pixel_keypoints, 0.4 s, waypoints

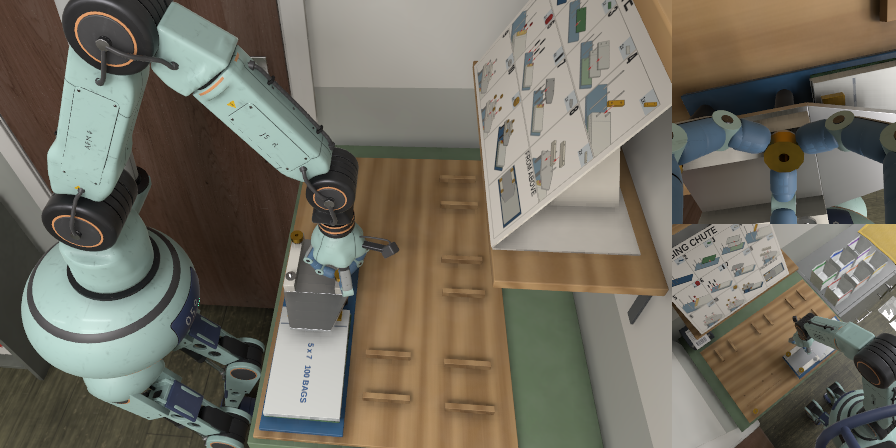R 10 99 1013, 6 65 76, -75 54 -40, 20, tips 0 -18 132, 15 8 132, -16 9 133. Base. Camera 932, -6 -65 -76

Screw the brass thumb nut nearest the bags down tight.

R501517499517576493493582506t500499500i501500500m499501500 B500500500
